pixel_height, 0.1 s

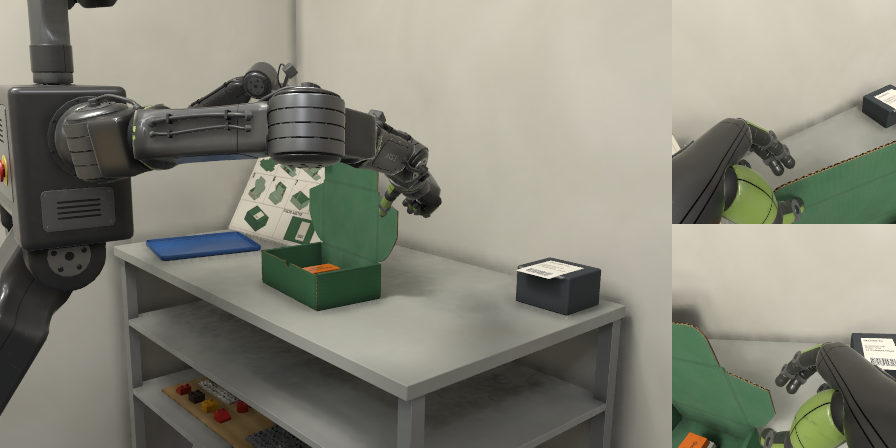R 114 239 1303, -36 70 62, 82 -9 57, 45, tips 15 17 125, 23 77 126, 6 78 125, -10 40 66, -21 39 60. L -7 164 1548, 32 90 -30, -84 12 -54, 29, tips 15 -25 124, 23 -69 126, 6 -70 126, -10 -40 66, -21 -39 60. Base. Camera 442, 0 20 98, 100 0 0

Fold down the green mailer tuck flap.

R403202210502513511491t500505500i500495500m500495500l500500500 L334158267500500500499t500500500i500500500m500500500r500500499l500500500 B500500500
